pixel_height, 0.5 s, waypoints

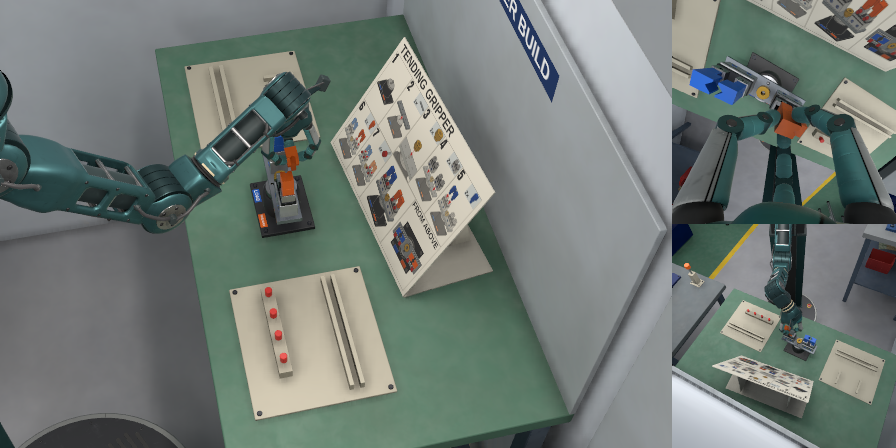R -52 1340 1181, 7 100 5, 21 4 -98, 18, tips 0 -14 152, 17 10 152, -16 9 153. Base. Camera 1548, 2 80 60, 100 -2 0

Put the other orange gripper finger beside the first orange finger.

R283156192493500508485t500505498i486494494m514496494 B500500500
